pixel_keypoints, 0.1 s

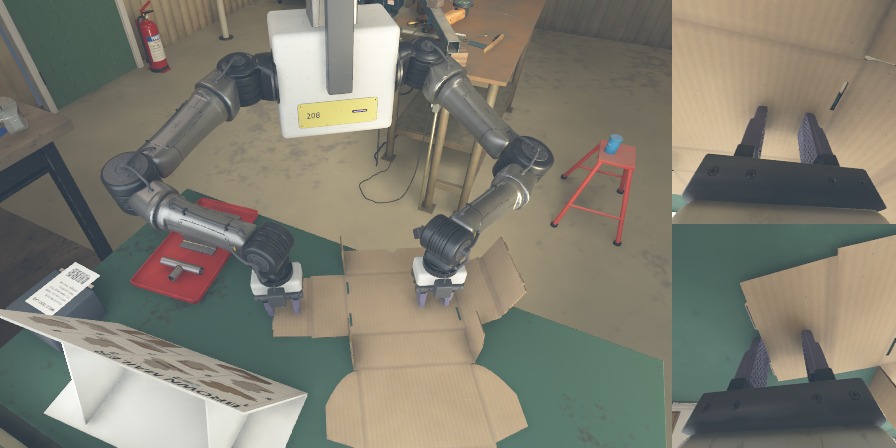R -108 167 903, 8 71 70, 100 -9 -2, 42. L 204 153 916, 1 72 70, 100 -5 4, 40. Base. Camera 1605, -1 -72 -70

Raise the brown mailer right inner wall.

R444553487438611487465608489 L603556511609609510578612510 B500500500
